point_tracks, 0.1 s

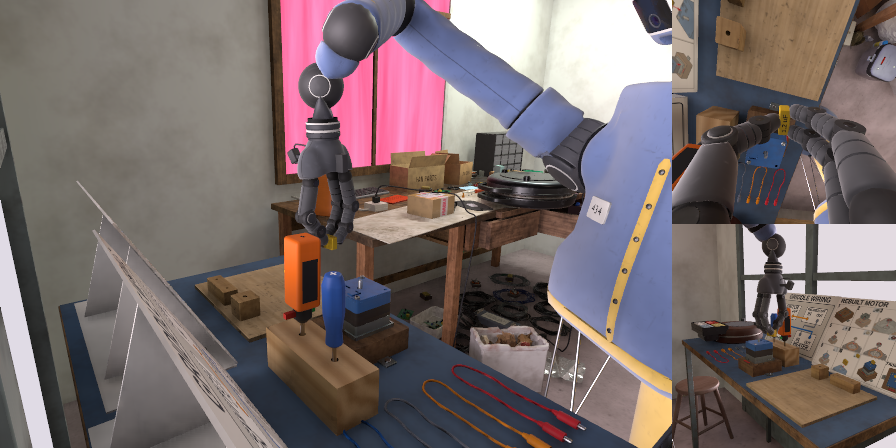R -16 18 792, 4 95 31, 68 -25 69, 8, tips 0 -15 176, 15 16 178, -15 15 178. Base. Camera 401, 0 -97 -26
0: (323.9, 169.4, 0.755)
1: (321.5, 234.6, 0.782)
2: (331.8, 230.6, 0.802)
3: (0.000, -0.015, 0.176)
4: (0.015, 0.016, 0.178)
5: (-0.015, 0.015, 0.178)
base: (0.000, 0.000, 0.000)

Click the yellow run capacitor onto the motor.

0: (332.2, 174.8, 0.712)
1: (331.3, 243.0, 0.742)
2: (339.6, 240.1, 0.754)
3: (0.000, 0.004, 0.166)
4: (0.015, 0.000, 0.171)
5: (-0.015, -0.002, 0.171)
